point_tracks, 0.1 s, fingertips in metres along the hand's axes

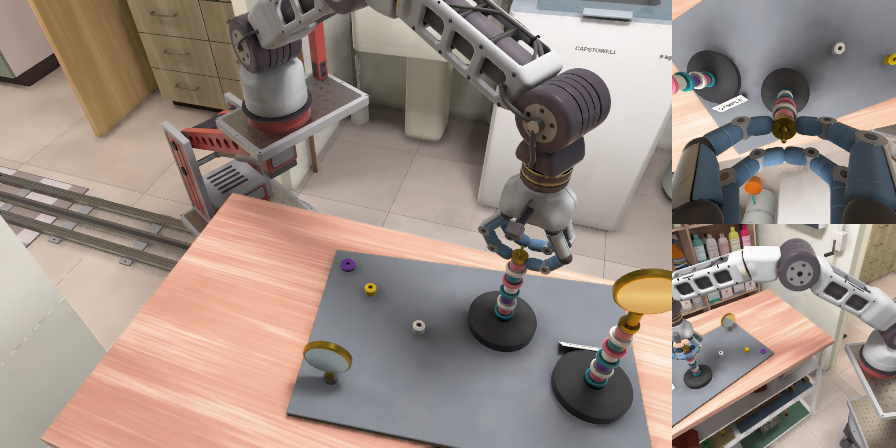R 280 46 748, 9 70 71, -81 -36 46, 19, tips 20 -17 129, 18 18 129, -18 6 131, -18 -6 130. Base. Camera 1607, -7 -70 -71
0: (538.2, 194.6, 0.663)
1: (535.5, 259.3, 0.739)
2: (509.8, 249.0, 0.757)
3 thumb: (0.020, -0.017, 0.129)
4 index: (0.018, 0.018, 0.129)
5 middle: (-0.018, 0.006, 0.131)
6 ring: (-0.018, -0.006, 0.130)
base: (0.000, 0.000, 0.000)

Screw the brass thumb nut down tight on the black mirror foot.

0: (537.6, 194.2, 0.663)
1: (534.7, 258.4, 0.740)
2: (509.6, 249.1, 0.757)
3 thumb: (0.019, -0.016, 0.128)
4 index: (0.018, 0.017, 0.129)
5 middle: (-0.018, 0.006, 0.129)
6 ring: (-0.018, -0.006, 0.129)
